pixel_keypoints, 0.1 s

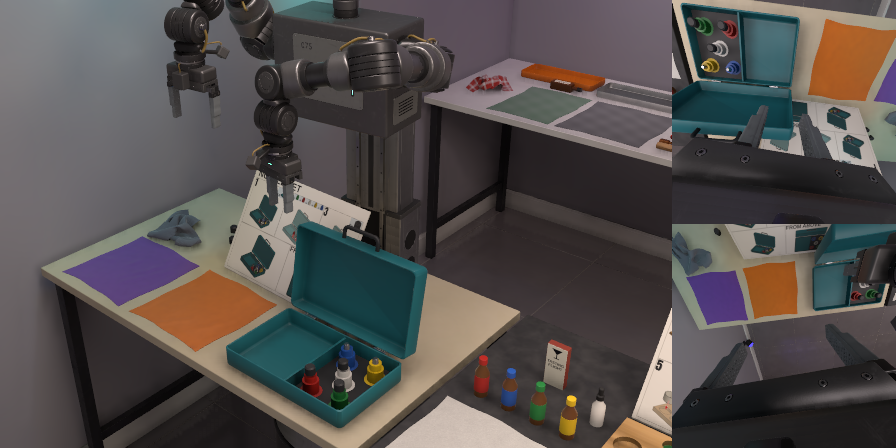R -316 -242 1907, 2 88 47, 81 26 -52, 110. L -126 -47 1927, 2 88 47, -66 -34 67, 44. Base. Camera 1230, -2 -88 -47

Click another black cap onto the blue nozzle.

R355262500 L437391507431455507448469507 B500500500
